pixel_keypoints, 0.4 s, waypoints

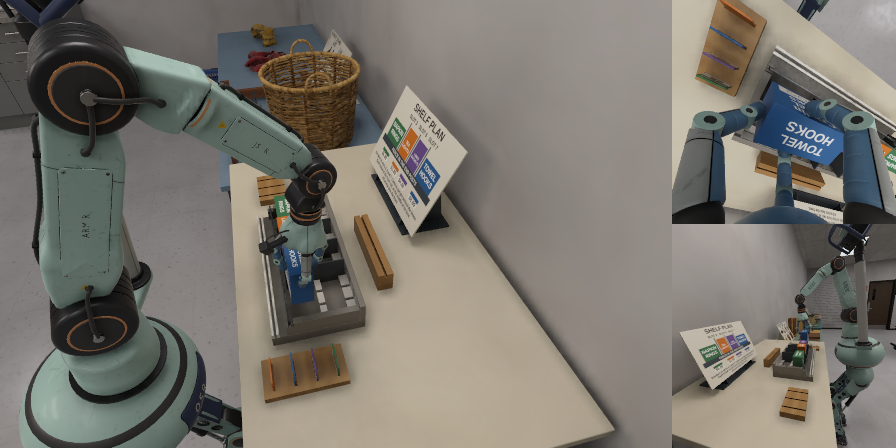R -77 98 855, -13 76 64, -22 -65 73, 52, tips 0 -32 146, 30 18 146, -30 18 146. Base. Camera 821, -3 -75 -66

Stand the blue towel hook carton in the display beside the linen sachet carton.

R464523513465596527462565511t500507498i481493494m520495494 B500500500
